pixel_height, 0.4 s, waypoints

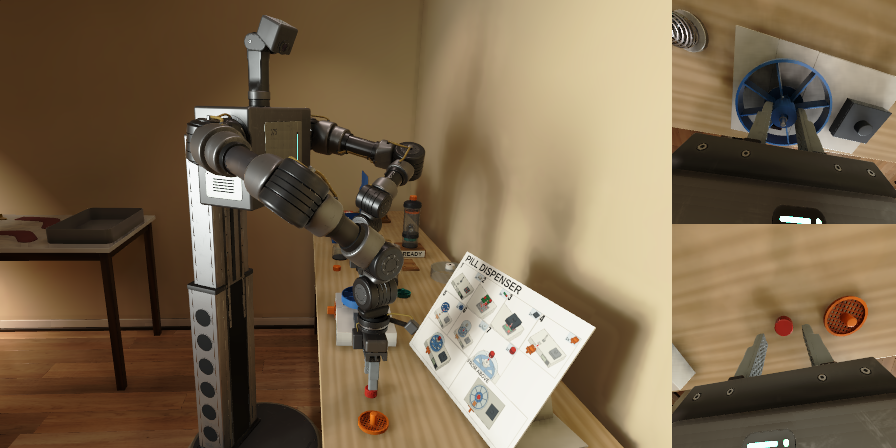R 93 582 837, 1 100 0, 7 0 -100, 50. L 97 540 1214, 0 100 0, 5 0 -100, 32. Base. Camera 630, 1 26 96, 100 -2 0

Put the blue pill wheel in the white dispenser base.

R370375048500500500500 L362289090500519500490 B500500500
